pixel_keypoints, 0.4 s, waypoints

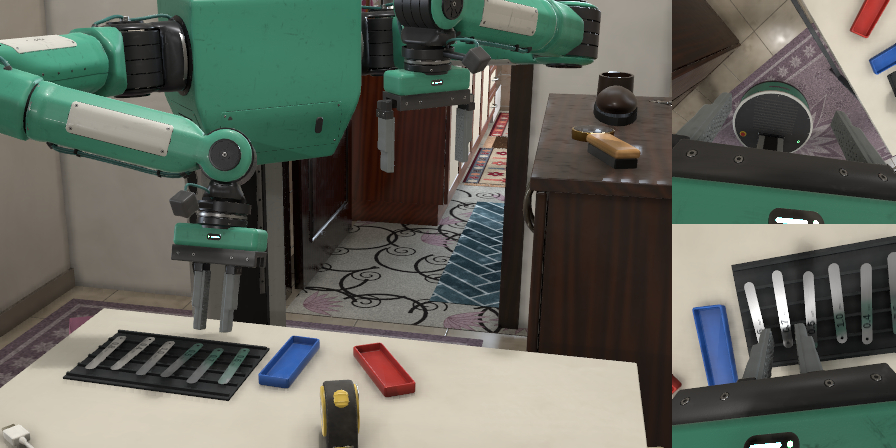R -156 123 1137, -9 100 -3, -97 -8 24, 24. L 123 -92 1237, 1 95 30, -89 15 -43, 110. Camera 514, -1 -95 -30

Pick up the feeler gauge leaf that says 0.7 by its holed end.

R386544508 L590270500547408500626392500
